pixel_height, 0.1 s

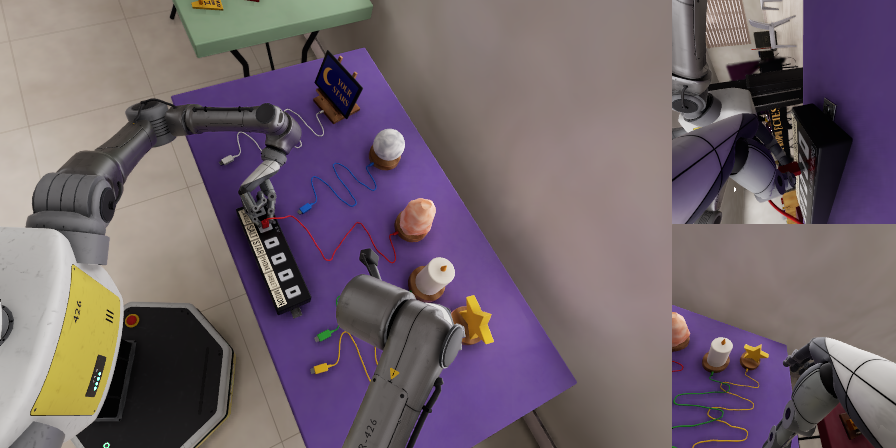R 214 696 130, 0 100 0, 100 0 0, 104, tips 9 -10 133, 25 112 135, 7 113 135, -11 113 131. L -69 961 448, 32 49 -81, 92 4 39, 3, tips 16 -38 134, 17 -65 136, 7 -48 68, -11 -46 61. Camera 1030, 11 90 42, 99 -12 0

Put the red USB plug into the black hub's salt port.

R410329334500500500500 L263220064500500500497t505470487i505531485m500500500r500500500
